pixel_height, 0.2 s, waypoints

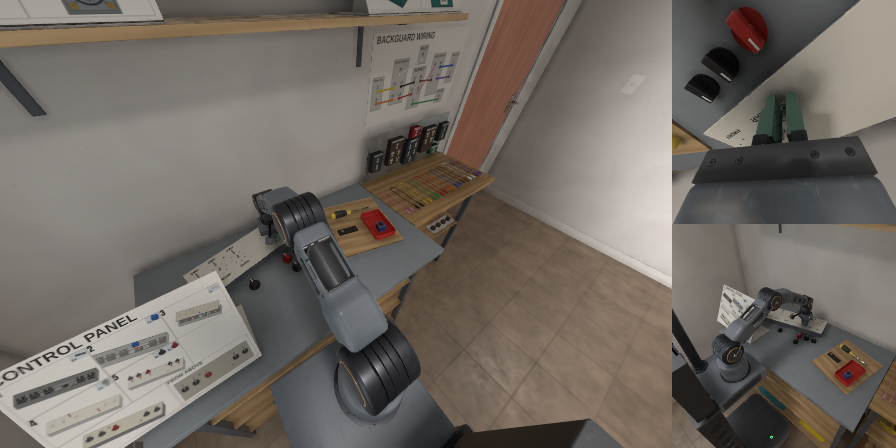R -245 678 602, -1 100 0, -94 -1 -34, 10. Base. Camera 750, 0 71 71, 100 0 0

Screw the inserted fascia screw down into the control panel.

R275236072500537500491 B500500500
